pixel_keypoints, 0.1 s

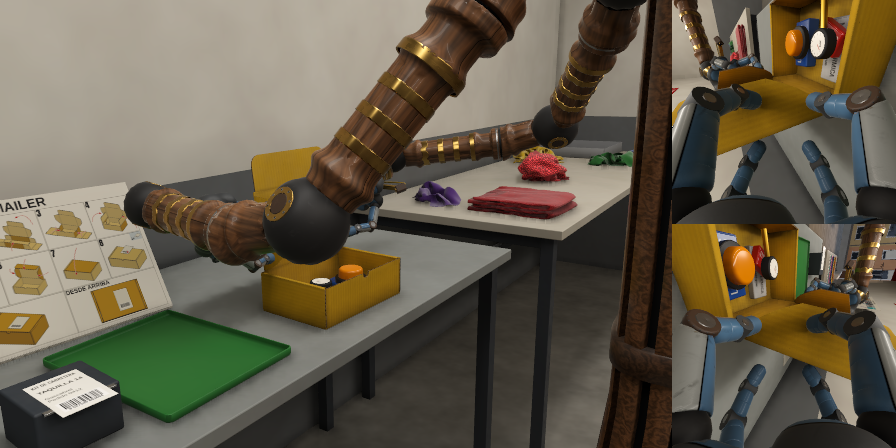R -6 -18 1462, -56 57 -60, -75 -66 7, 84, tips 0 -52 179, 52 -1 179, 0 52 179, -52 0 179. L -161 29 1275, 58 22 78, 39 77 -50, 83, tips 0 51 179, 52 1 179, 0 -51 178, -51 0 179. Base. Camera 1255, -2 -97 -23

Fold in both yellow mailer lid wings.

R523447499511507499481468499t500502500i497501500m500497500r503500500 L381501501431546503416493500t500497500i499499500m500502500r502500500 B500500500
